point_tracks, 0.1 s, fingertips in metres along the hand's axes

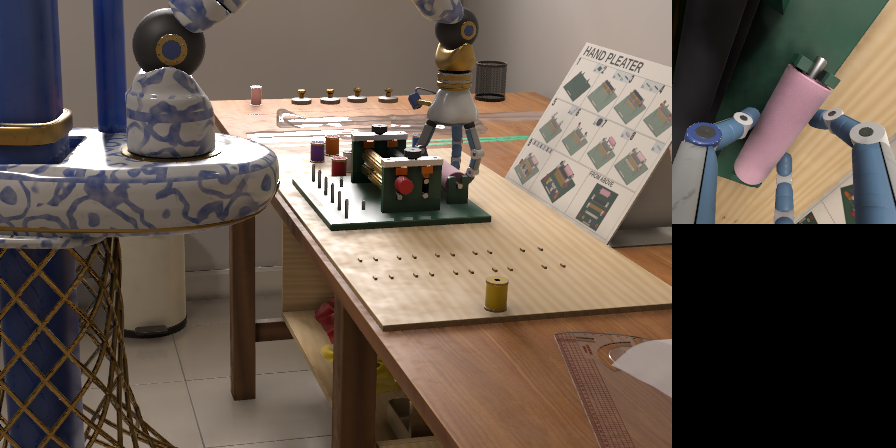R 201 -91 1973, -2 96 28, 97 -5 23, 56, tips 0 -37 150, 30 18 147, -31 18 147. Base. Camera 1338, 2 -96 -29
0: (452.4, 103.7, 1.940)
1: (428.9, 172.0, 1.965)
2: (469.6, 170.3, 1.982)
3 thumb: (0.000, -0.037, 0.150)
4 index: (0.030, 0.018, 0.147)
5 middle: (-0.031, 0.018, 0.147)
base: (0.000, 0.000, 0.000)

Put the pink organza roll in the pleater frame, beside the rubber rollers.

0: (452.6, 99.9, 1.938)
1: (428.4, 168.3, 1.962)
2: (470.6, 166.5, 1.981)
3 thumb: (0.000, -0.039, 0.150)
4 index: (0.032, 0.018, 0.147)
5 middle: (-0.033, 0.018, 0.147)
